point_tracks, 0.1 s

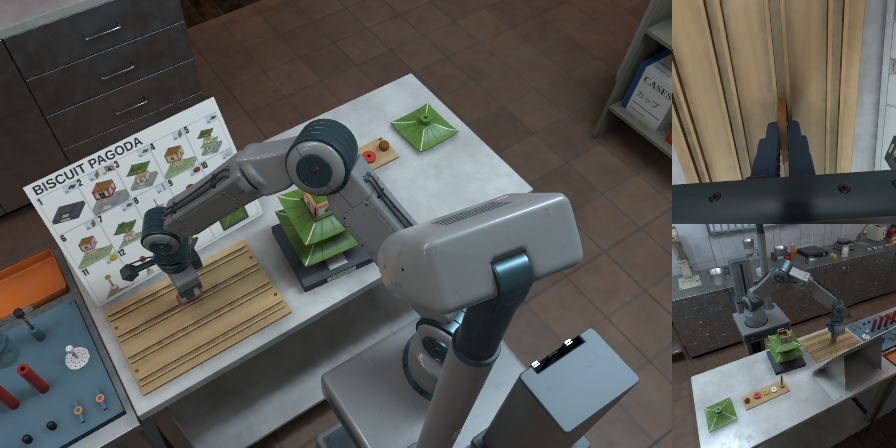R -311 140 1311, 1 58 82, -55 -68 48, 7. Base. Camera 1195, -1 -58 -82
0: (174.1, 259.6, 1.213)
1: (189.4, 294.5, 1.305)
2: (183.9, 285.2, 1.318)
base: (0.000, 0.000, 0.000)

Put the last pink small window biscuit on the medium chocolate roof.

0: (173.3, 244.8, 1.178)
1: (189.9, 281.5, 1.270)
2: (182.6, 272.5, 1.283)
